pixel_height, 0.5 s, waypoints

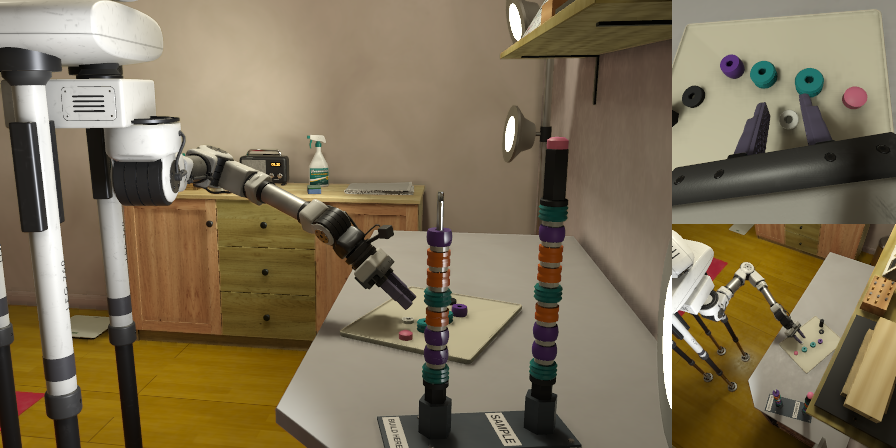R 148 441 1290, 71 67 -22, -29 -1 -96, 35. Base. Camera 499, 0 21 98, 100 1 0

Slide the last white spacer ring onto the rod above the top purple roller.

R406314025 B500500500
